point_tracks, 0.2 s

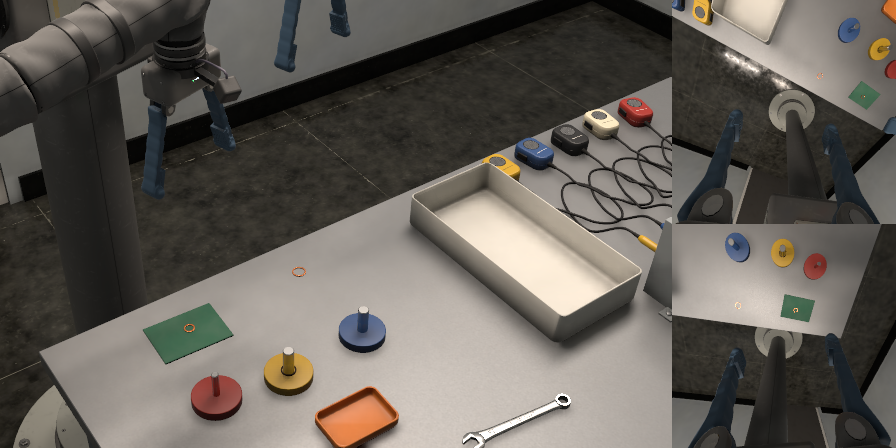R -196 -81 1256, -3 78 63, -59 50 -64, 124. L -34 -270 1411, -3 78 63, -59 50 -64, 124. Camera 1005, 3 -78 -63
0: (182.1, 85.0, 1.180)
1: (224.5, 139.1, 1.302)
2: (150.3, 188.0, 1.210)
10: (313.6, -31.9, 1.335)
11: (282.5, 62.0, 1.365)
12: (340.3, 26.3, 1.457)

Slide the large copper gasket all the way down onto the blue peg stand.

0: (189.6, 89.6, 1.191)
1: (230.3, 142.5, 1.313)
2: (158.7, 191.9, 1.221)
10: (319.3, -20.9, 1.336)
11: (286.3, 71.9, 1.367)
12: (343.0, 35.2, 1.459)
